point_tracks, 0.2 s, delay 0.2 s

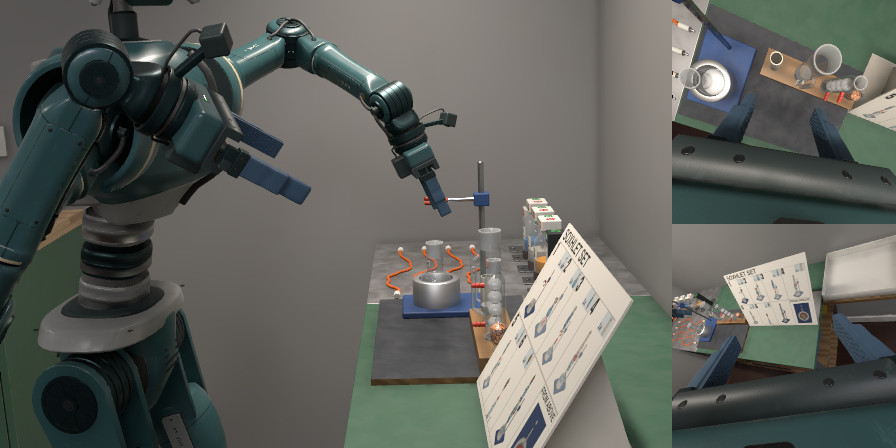R -55 -59 949, 79 40 46, 27 44 -86, 110. L 190 -34 1691, 44 88 20, 7 19 -98, 66. Base. Camera 580, -6 -98 -20
0: (179.1, 111.7, 0.894)
1: (267.4, 142.4, 1.005)
2: (296.0, 191.5, 0.893)
10: (411.3, 145.3, 1.667)
11: (443.3, 208.2, 1.649)
12: (434.7, 200.3, 1.733)
base: (0.000, 0.000, 0.000)

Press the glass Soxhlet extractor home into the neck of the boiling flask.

0: (179.2, 111.8, 0.894)
1: (267.5, 142.4, 1.004)
2: (296.2, 191.6, 0.893)
10: (446.3, 148.6, 1.624)
11: (477.5, 214.3, 1.609)
12: (465.6, 205.4, 1.693)
